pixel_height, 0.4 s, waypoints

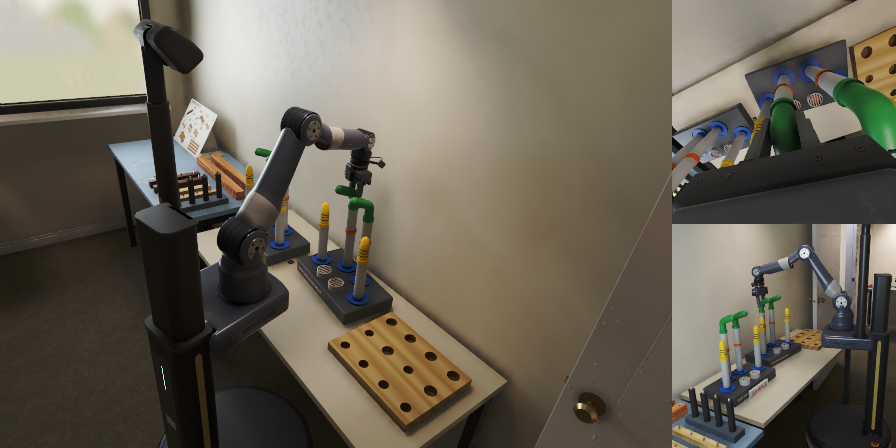R 127 707 1458, -4 100 -2, 49 0 -87, 34. Base. Camera 1085, 4 49 87, 100 -8 0

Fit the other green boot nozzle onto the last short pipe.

R353200365500500500498 B500500500
